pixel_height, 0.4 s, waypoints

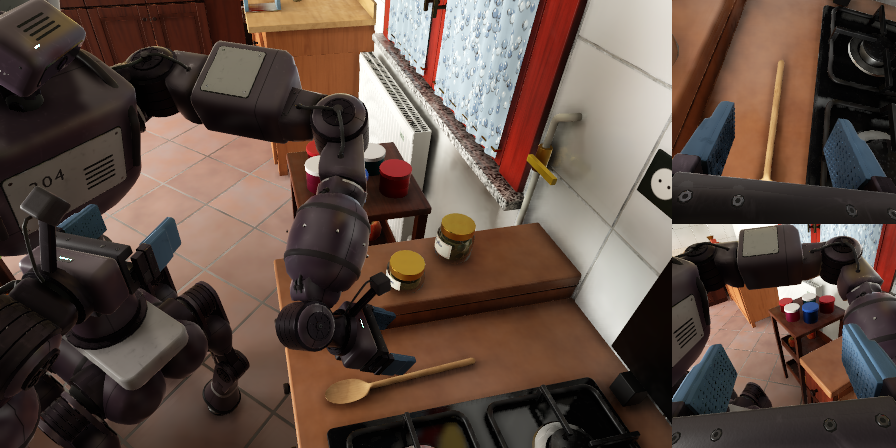R -240 346 391, 28 7 96, 96 -4 -28, 94. L 96 638 439, 81 54 22, 26 0 -97, 80. Camera 776, 0 65 76, 100 0 0

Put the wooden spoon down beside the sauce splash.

R129228430500500500500 L388336152501501502500
